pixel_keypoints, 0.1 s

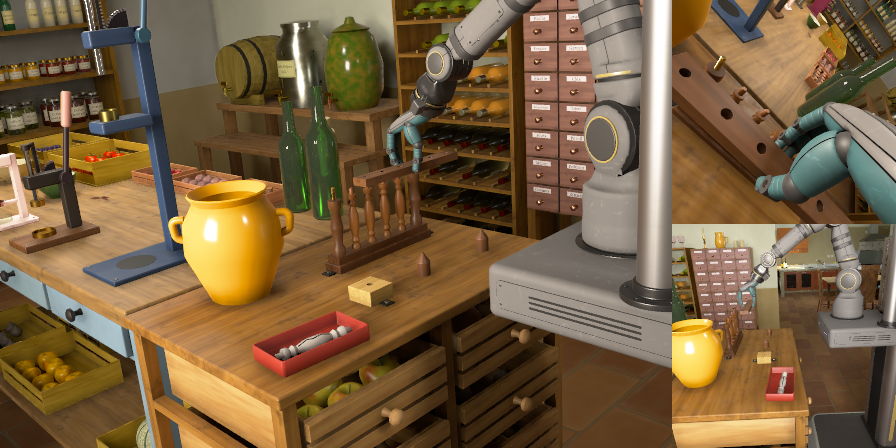R 131 -111 1395, 10 95 29, -67 -15 72, 27, tips 13 15 104, 18 55 105, 3 56 105. Base. Camera 506, -10 -95 -30

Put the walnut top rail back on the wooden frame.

R546312517557406521544405513t501514497i500490497m500494498 B500500500
